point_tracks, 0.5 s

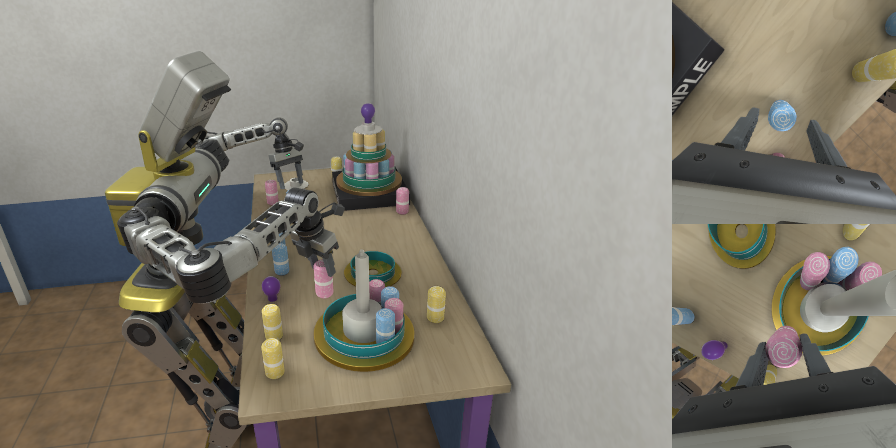R -32 107 1286, 21 74 63, 75 29 -60, 44. L -163 -150 1898, 19 94 28, -81 31 -50, 68. Base. Camera 1707, -5 -87 -48
0: (310.1, 230.7, 1.210)
1: (312.7, 261.8, 1.305)
2: (331.5, 270.6, 1.267)
10: (283.2, 150.0, 1.864)
11: (280.2, 185.4, 1.876)
12: (300.6, 178.8, 1.920)
base: (0.000, 0.000, 0.000)

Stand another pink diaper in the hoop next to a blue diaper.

0: (336.0, 236.1, 1.113)
1: (337.4, 269.7, 1.206)
2: (357.4, 278.9, 1.170)
